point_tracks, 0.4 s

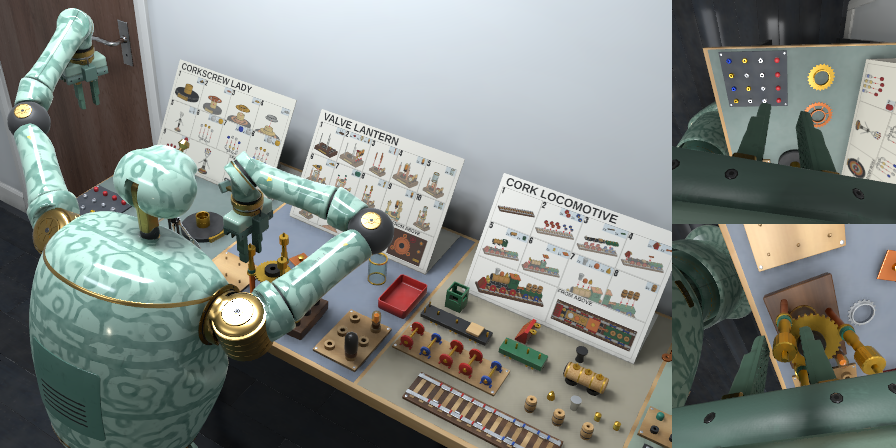R -190 62 1773, -2 80 60, 59 -48 65, 33. L -643 -318 2074, -3 80 60, 75 -38 54, 28. Base. Camera 1299, 2 -80 -60
0: (246.9, 207.1, 1.701)
1: (241.6, 256.7, 1.756)
2: (257.3, 244.8, 1.790)
10: (80.5, 58.2, 2.002)
11: (96.3, 98.1, 2.087)
12: (79.5, 103.5, 2.061)
base: (0.000, 0.000, 0.000)

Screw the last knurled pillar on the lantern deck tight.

0: (247.0, 206.9, 1.700)
1: (252.0, 257.8, 1.752)
2: (247.2, 243.3, 1.793)
10: (80.5, 58.1, 2.002)
11: (96.3, 98.0, 2.087)
12: (79.5, 103.5, 2.061)
